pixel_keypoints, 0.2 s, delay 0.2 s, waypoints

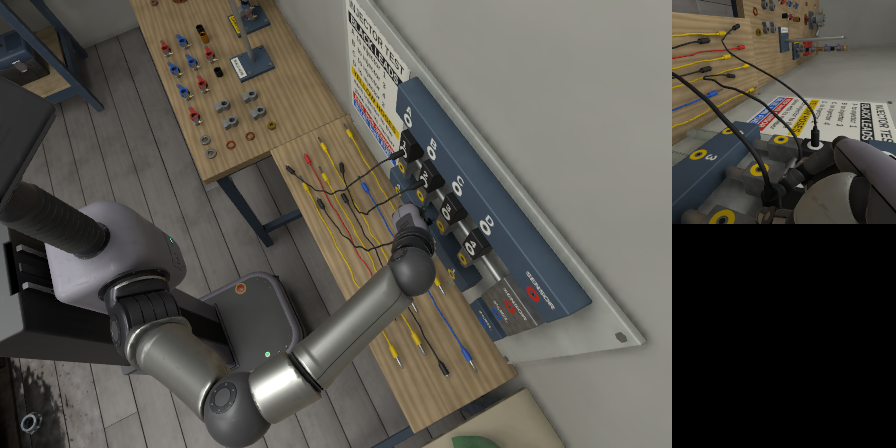R 163 3 736, 61 3 79, -44 -81 38, 2, tips 12 29 104, 13 51 106, 5 38 54, -8 36 47. Base. Camera 1819, -8 -38 -92

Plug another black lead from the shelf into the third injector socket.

R558492502592503502587492500t501507498i501492498m500500500r500500500 B500500500
